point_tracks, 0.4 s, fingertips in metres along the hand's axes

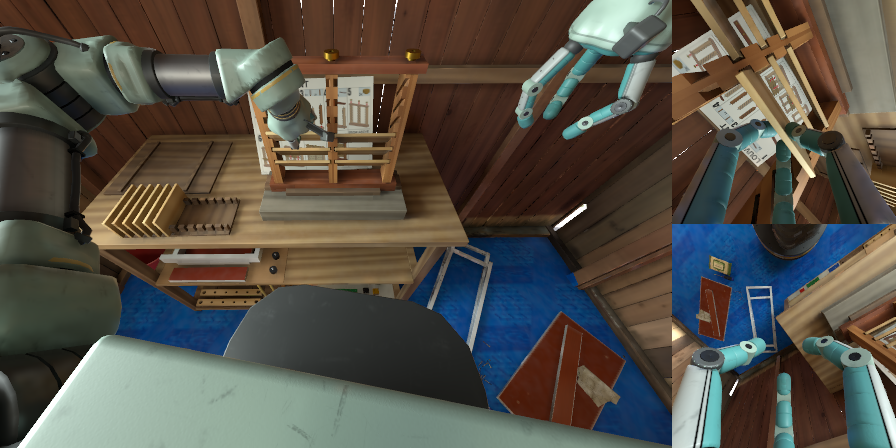R 331 -162 344, 1 61 79, -44 -71 55, 49, tips 0 -33 147, 28 16 147, -28 16 147. L -96 -225 553, -2 -7 100, 0 100 7, 12, tips 0 10 148, 13 -9 146, -14 -9 147. Base. Camera 561, 0 -61 -80
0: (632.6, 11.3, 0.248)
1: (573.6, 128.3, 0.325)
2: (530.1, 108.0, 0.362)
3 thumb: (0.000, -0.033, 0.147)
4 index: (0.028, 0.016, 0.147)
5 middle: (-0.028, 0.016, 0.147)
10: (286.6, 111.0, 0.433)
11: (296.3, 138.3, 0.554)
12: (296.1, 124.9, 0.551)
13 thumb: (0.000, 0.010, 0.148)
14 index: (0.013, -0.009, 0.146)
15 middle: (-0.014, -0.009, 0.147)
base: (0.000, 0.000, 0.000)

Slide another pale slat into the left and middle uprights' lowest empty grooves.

0: (632.6, 11.3, 0.248)
1: (573.5, 128.3, 0.325)
2: (530.1, 108.0, 0.362)
4 index: (0.029, 0.015, 0.147)
5 middle: (-0.028, 0.015, 0.147)
10: (288.9, 114.9, 0.454)
11: (297.8, 137.8, 0.574)
12: (297.7, 129.8, 0.573)
13 thumb: (0.000, -0.001, 0.143)
14 index: (0.012, -0.002, 0.144)
15 middle: (-0.012, -0.002, 0.145)
